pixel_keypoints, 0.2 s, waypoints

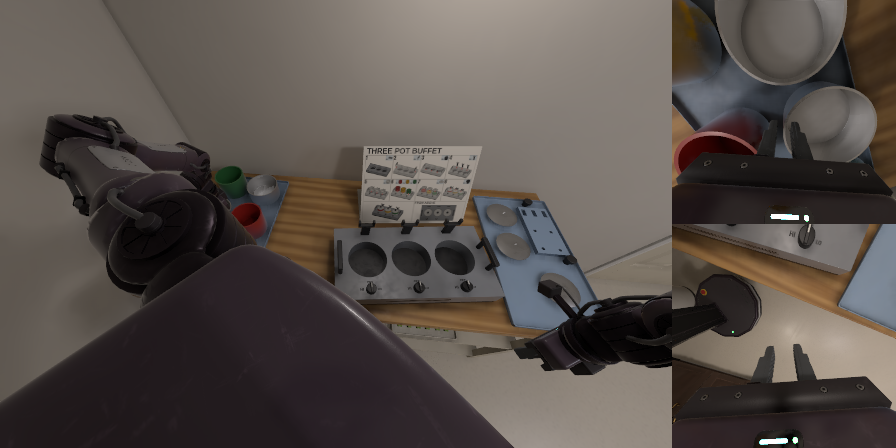R 410 267 477, 0 57 82, 94 -29 20, 26. L -428 -27 856, 0 57 82, -78 -51 35, 18. Base. Head 47 55. Camera 761, 0 -57 -82

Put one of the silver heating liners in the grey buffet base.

R741675496683693499699680498 L374457502385484502391492502 B500500500 E496500
